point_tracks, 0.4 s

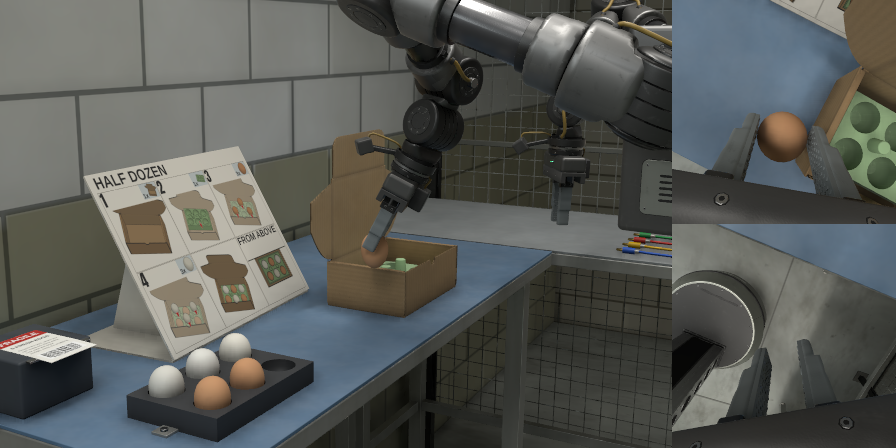R 427 -14 1681, -3 98 21, -7 -21 98, 25. L 62 25 1430, -43 86 27, 23 -19 95, 44. Base. Camera 1308, 0 -98 -20
0: (564.2, 153.3, 1.657)
1: (562.5, 218.3, 1.659)
2: (555.1, 213.6, 1.703)
10: (406.8, 173.9, 1.397)
11: (376.9, 234.6, 1.461)
12: (369.4, 242.7, 1.400)
base: (0.000, 0.000, 0.000)

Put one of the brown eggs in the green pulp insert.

0: (564.2, 153.3, 1.657)
1: (562.4, 218.2, 1.659)
2: (555.1, 213.5, 1.703)
10: (430.4, 167.4, 1.479)
11: (404.1, 224.4, 1.547)
12: (393.6, 231.1, 1.492)
